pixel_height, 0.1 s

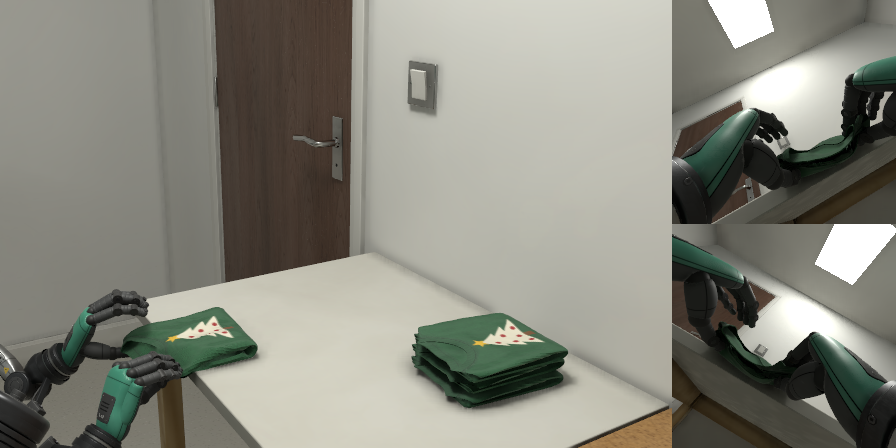R -264 590 1097, 67 -1 74, -9 -99 7, 1, tips 14 35 125, 21 51 126, 2 50 127, -12 47 122, -28 49 109. L -323 564 1187, 98 0 20, -2 99 11, 57, tips 15 -10 124, 21 -80 125, 4 -83 125, -12 -84 122, -27 -82 111. Base. Camera 593, 0 30 95, 100 -1 0

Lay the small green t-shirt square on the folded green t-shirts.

R165367004500500500499t505539481i499478489m503487493r500500500l500500500 L140327029500500500491t500495500i500505500m500505500r500505500l499497498 B500500500
